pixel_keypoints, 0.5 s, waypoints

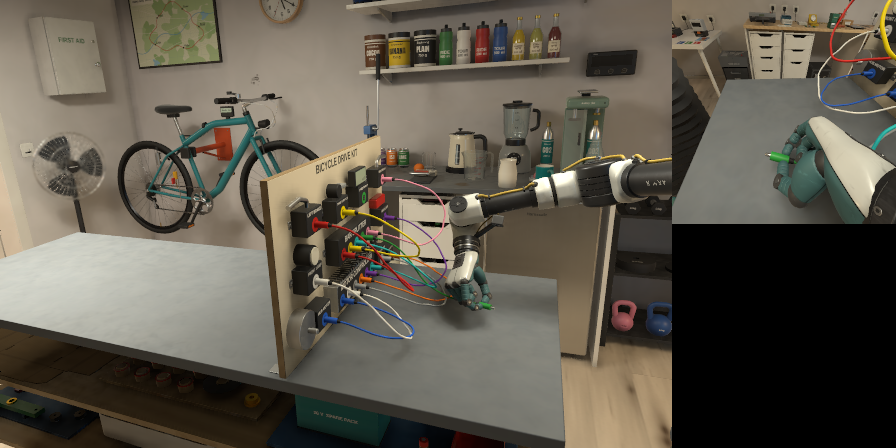R 338 196 1094, 42 90 -12, -74 26 -62, 1, tips 17 34 106, 19 56 108, 6 45 63, -10 41 57, -22 42 51. Base. Camera 560, -5 -96 -29

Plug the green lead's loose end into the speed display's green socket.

R606509512638570492633574499t500505498i501495497m500500500r500502499l500500500 B500500500
